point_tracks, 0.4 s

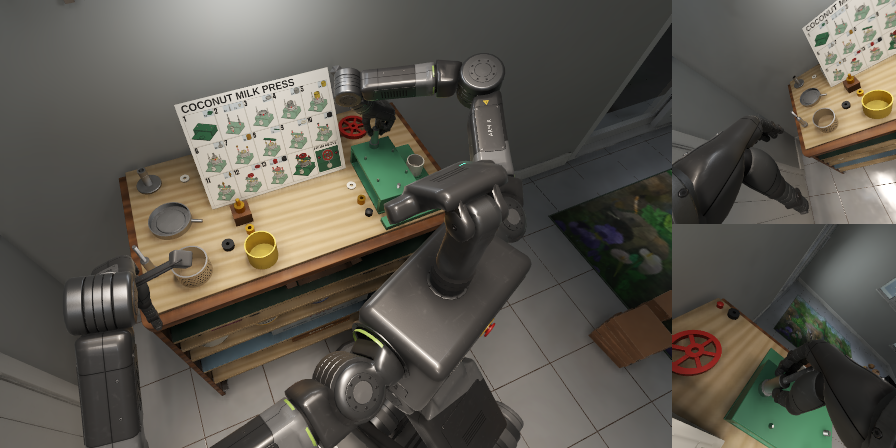R 114 -270 1179, -1 55 83, 90 -36 25, 15, tips 15 32 124, 24 62 126, 6 61 125, -10 43 56, -22 42 51. L -332 125 702, -1 56 83, 59 67 -44, 96, tips 15 12 123, 21 -106 124, 4 -106 125, -13 -107 122, -28 -104 102. Base. Camera 977, 1 -55 -83
0: (378.6, 96.1, 1.079)
1: (369.2, 131.6, 1.175)
2: (379.6, 128.0, 1.184)
3: (0.015, 0.032, 0.124)
4: (0.024, 0.062, 0.126)
5: (0.006, 0.061, 0.125)
6: (-0.010, 0.043, 0.056)
7: (-0.022, 0.042, 0.051)
10: (111.5, 262.5, 0.602)
11: (155.5, 322.1, 0.676)
12: (129.9, 271.3, 0.728)
13: (0.015, 0.012, 0.123)
14: (0.021, -0.106, 0.124)
15: (0.004, -0.106, 0.125)
16: (-0.013, -0.107, 0.122)
17: (-0.028, -0.104, 0.102)
base: (0.000, 0.000, 0.000)

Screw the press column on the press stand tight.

0: (378.7, 95.9, 1.079)
1: (371.6, 134.1, 1.169)
2: (377.3, 125.3, 1.189)
3: (0.015, 0.029, 0.124)
4: (0.024, 0.065, 0.126)
5: (0.006, 0.065, 0.126)
6: (-0.011, 0.042, 0.056)
7: (-0.022, 0.041, 0.051)
10: (111.4, 262.7, 0.602)
11: (155.4, 322.3, 0.676)
12: (129.7, 271.5, 0.728)
